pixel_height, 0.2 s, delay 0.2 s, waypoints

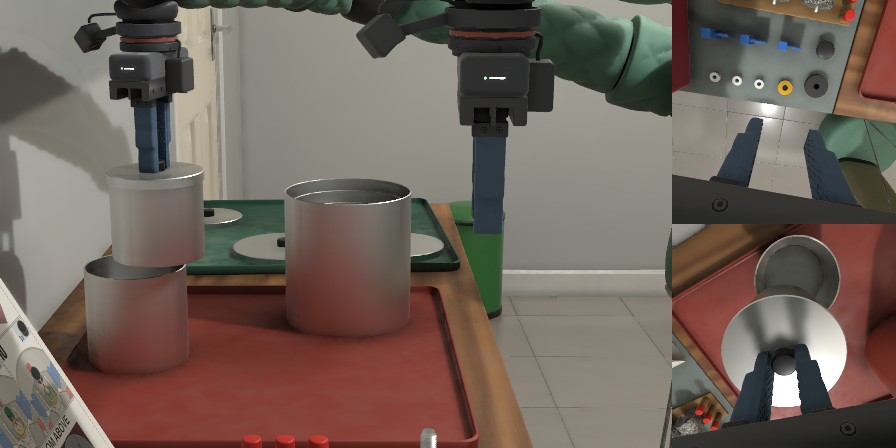R -203 227 1228, 0 100 0, 26 0 96, 20. L 114 192 827, 0 100 0, 9 0 100, 38. Base. Camera 479, 0 24 97, 100 0 0

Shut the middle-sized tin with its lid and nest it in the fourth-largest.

R130156248500500500481 L486210286500501500500 B500500500
